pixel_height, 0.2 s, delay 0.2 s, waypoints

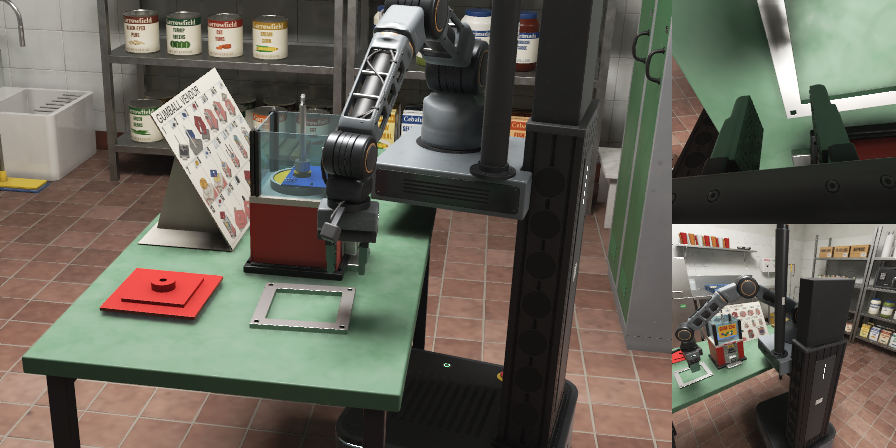R 29 628 1415, 0 100 1, -99 0 11, 40. Base. Camera 718, 1 37 93, 100 -2 0

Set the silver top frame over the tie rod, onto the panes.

R345288042499500500500 B500500500
